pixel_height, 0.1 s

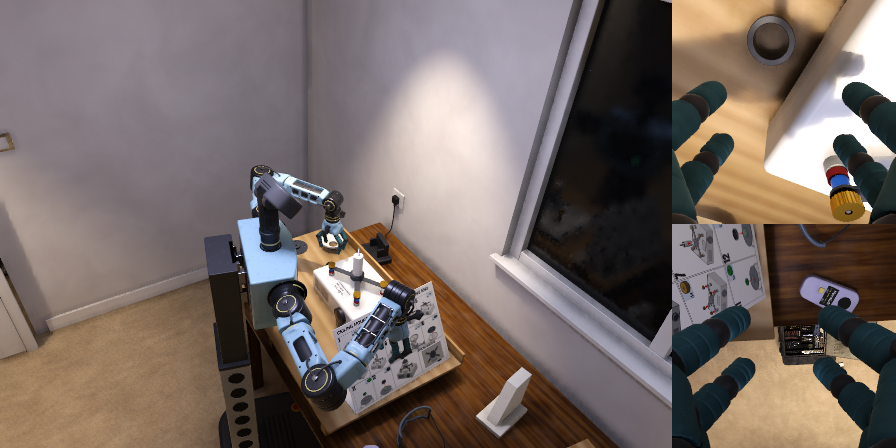R 192 1202 994, 0 100 0, 46 0 -89, 38, tips 19 -27 131, 19 28 131, -19 27 131, -19 -27 131. L 18 1372 1676, 0 100 -1, 85 -1 -52, 67, tips 19 41 131, 19 -41 131, -19 -41 131, -19 41 131. Base. Camera 1607, 2 60 80, 100 -3 0

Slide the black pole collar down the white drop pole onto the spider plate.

R391349405500500500501i500500500m500500500r500500500 L331248185500439500500t500499501i500499500m500500500r500501500 B500500500
